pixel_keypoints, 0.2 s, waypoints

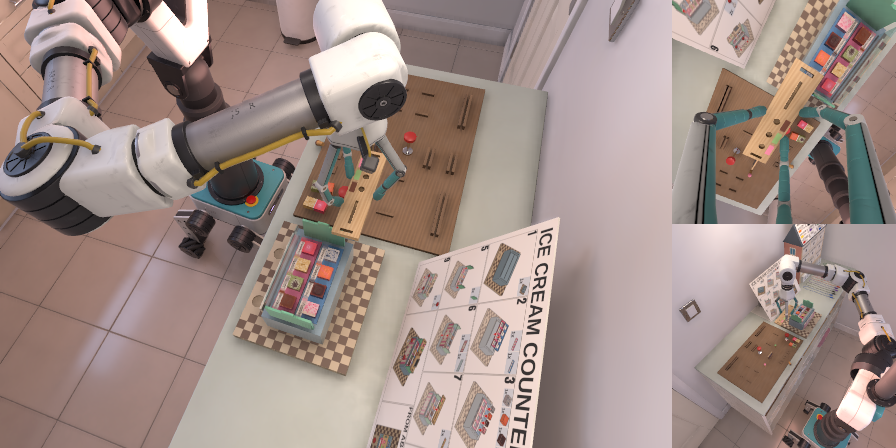R 31 -58 696, 4 49 87, -95 -26 19, 53, tips 0 -36 199, 27 16 199, -27 16 199. Base. Camera 1615, -4 -48 -88

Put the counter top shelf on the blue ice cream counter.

R486418436507496447473481444t500509499i500494499m500494499 B500500500
